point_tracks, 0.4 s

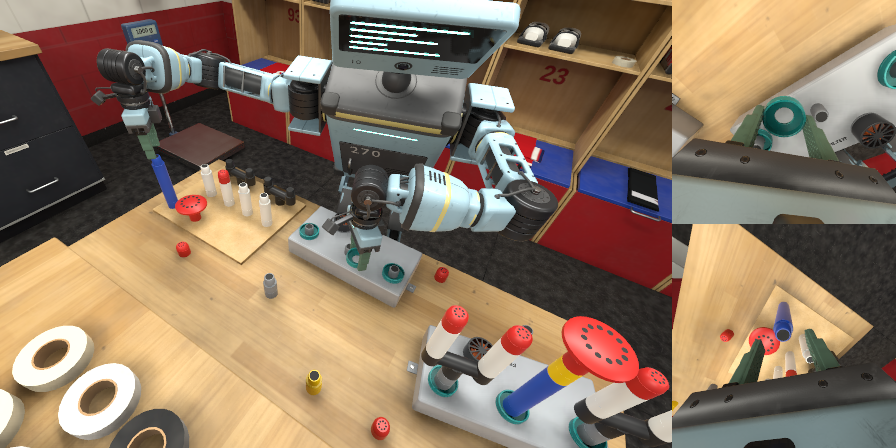R -502 -208 863, -7 72 69, -24 -69 69, 57. L 55 78 769, -6 72 70, -24 -69 69, 55. Base. Camera 705, 7 -72 -70
0: (135.5, 104.1, 0.780)
1: (149.4, 154.5, 0.837)
2: (154.0, 139.8, 0.890)
10: (363.5, 219.2, 0.686)
11: (353.1, 243.5, 0.795)
12: (361.8, 266.7, 0.744)
base: (0.000, 0.000, 0.000)

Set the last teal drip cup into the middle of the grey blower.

0: (136.7, 107.0, 0.784)
1: (150.3, 157.0, 0.841)
2: (154.8, 142.1, 0.894)
10: (362.1, 217.0, 0.692)
11: (352.2, 242.3, 0.799)
12: (360.1, 263.4, 0.752)
